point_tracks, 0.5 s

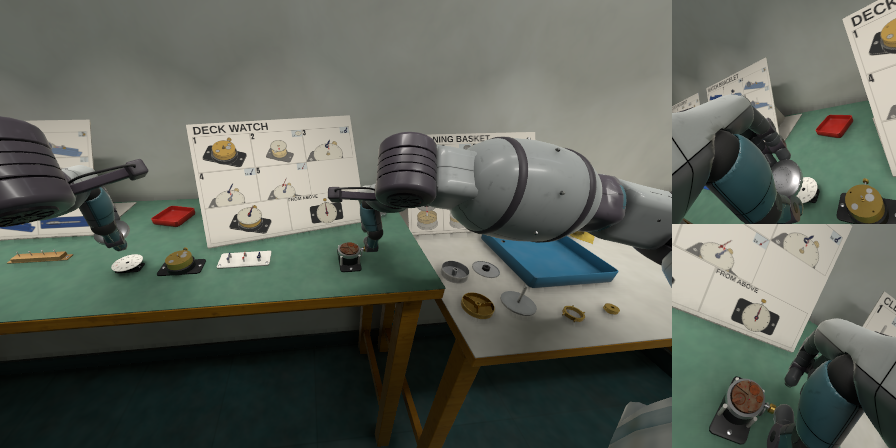R 72 31 603, -1 79 62, -1 -62 79, 14, tips 24 34 133, 26 82 135, 8 54 93. L -399 8 481, -13 62 77, 64 65 -41, 45, tips 21 -24 153, 29 -89 154, 6 -89 154. Camera 399, 0 -85 -52
0: (372.4, 190.5, 0.529)
1: (367.9, 241.9, 0.590)
2: (366.3, 232.0, 0.616)
3: (0.024, 0.034, 0.133)
4: (0.026, 0.082, 0.135)
5: (0.008, 0.054, 0.093)
10: (68.4, 176.5, 0.388)
11: (116.2, 239.9, 0.467)
12: (105.3, 216.0, 0.494)
13: (0.021, -0.024, 0.153)
14: (0.029, -0.089, 0.154)
15: (0.006, -0.089, 0.154)

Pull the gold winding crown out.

0: (371.3, 207.3, 0.551)
1: (367.1, 255.2, 0.612)
2: (365.6, 245.1, 0.638)
10: (68.5, 176.6, 0.388)
11: (115.0, 237.2, 0.470)
12: (106.5, 218.6, 0.491)
13: (0.023, -0.039, 0.151)
14: (0.030, -0.080, 0.153)
15: (0.006, -0.084, 0.153)
